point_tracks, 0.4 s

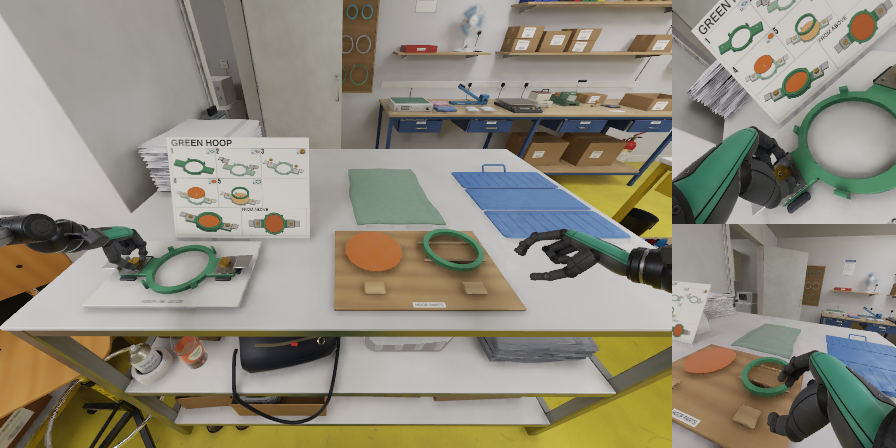R 412 81 504, -58 49 65, 0 -80 60, 44, tips 15 17 124, 24 76 125, 6 76 125, -10 41 66, -21 39 60. L -513 97 609, 0 78 63, -9 62 -78, 5, tips 15 -34 124, 18 -62 124, 6 -45 70, -10 -42 61, -22 -41 56. Base. Head 0 38. Camera 497, 0 -79 -62
0: (603.9, 235.7, 0.425)
1: (537.0, 275.5, 0.485)
2: (522.2, 248.4, 0.523)
3: (0.015, 0.017, 0.124)
4: (0.024, 0.076, 0.125)
5: (0.006, 0.076, 0.125)
6: (-0.010, 0.041, 0.066)
7: (-0.021, 0.039, 0.060)
10: (106.8, 224.5, 0.534)
11: (131.3, 264.4, 0.600)
12: (138.5, 257.2, 0.619)
13: (0.015, -0.034, 0.124)
14: (0.018, -0.062, 0.124)
15: (0.006, -0.045, 0.070)
16: (-0.010, -0.042, 0.061)
17: (-0.022, -0.041, 0.056)
base: (0.000, 0.000, 0.000)
head: (-0.001, 0.664)

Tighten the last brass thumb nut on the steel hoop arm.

0: (603.0, 235.3, 0.425)
1: (536.3, 275.1, 0.485)
2: (521.5, 248.1, 0.523)
3: (0.014, 0.017, 0.124)
4: (0.024, 0.077, 0.125)
6: (-0.010, 0.040, 0.066)
7: (-0.021, 0.039, 0.059)
10: (105.3, 224.7, 0.535)
11: (130.7, 263.9, 0.602)
12: (136.5, 258.0, 0.618)
13: (0.012, -0.055, 0.119)
14: (0.022, -0.046, 0.119)
